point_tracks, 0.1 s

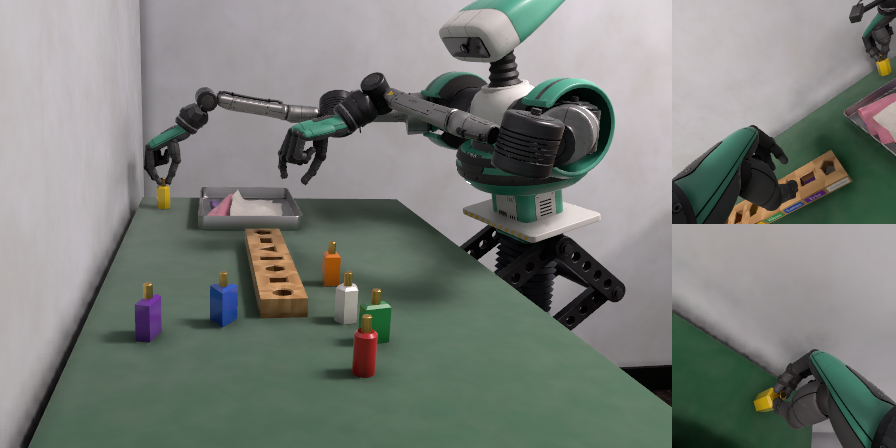R -423 -109 1581, -4 97 24, -99 -1 -15, 5, tips 15 35 124, 23 54 125, 6 55 125, -10 40 61, -21 40 56. L -79 -95 1251, -31 93 20, 92 24 29, 14, tips 15 -26 124, 15 -67 125, 6 -43 74, -10 -40 66, -22 -39 60. Base. Camera 370, 5 -97 -24
0: (160.7, 128.8, 1.552)
1: (167.0, 178.2, 1.582)
2: (156.7, 178.1, 1.579)
3: (0.015, 0.035, 0.124)
4: (0.023, 0.054, 0.125)
5: (0.006, 0.055, 0.125)
6: (-0.010, 0.040, 0.061)
7: (-0.021, 0.040, 0.056)
10: (313.0, 113.9, 1.227)
11: (302.6, 176.1, 1.256)
12: (285.9, 171.4, 1.246)
13: (0.015, -0.026, 0.124)
14: (0.015, -0.067, 0.125)
15: (0.006, -0.043, 0.074)
16: (-0.010, -0.040, 0.066)
17: (-0.022, -0.039, 0.060)
base: (0.000, 0.000, 0.000)

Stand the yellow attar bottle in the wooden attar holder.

0: (160.9, 128.2, 1.551)
1: (166.2, 177.7, 1.582)
2: (157.8, 177.6, 1.579)
3: (0.015, 0.042, 0.122)
4: (0.023, 0.050, 0.124)
5: (0.006, 0.051, 0.123)
6: (-0.010, 0.040, 0.059)
7: (-0.021, 0.040, 0.054)
10: (313.0, 113.9, 1.227)
11: (302.7, 176.1, 1.256)
12: (285.8, 171.4, 1.246)
